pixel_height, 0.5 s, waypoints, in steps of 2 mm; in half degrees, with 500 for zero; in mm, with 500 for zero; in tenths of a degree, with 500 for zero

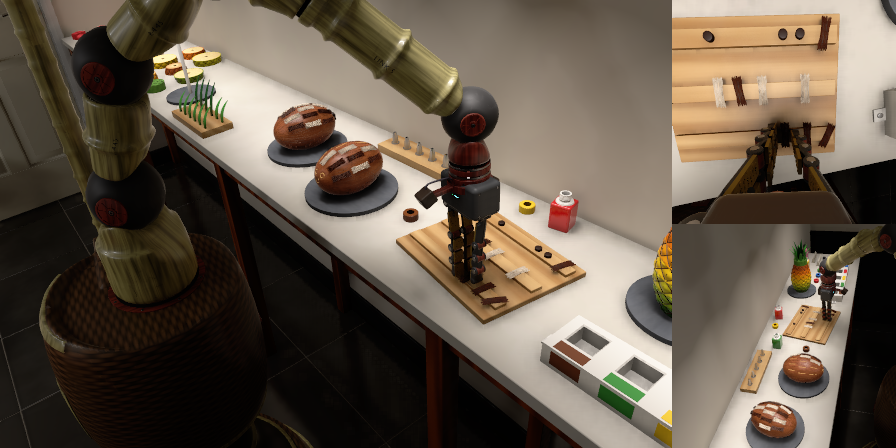R 166 620 758, 2 100 -4, 44 -4 -90, 22. Base. Camera 1510, -6 55 83, 99 11 0

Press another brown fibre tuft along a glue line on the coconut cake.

R469267445500500500487 B500500500
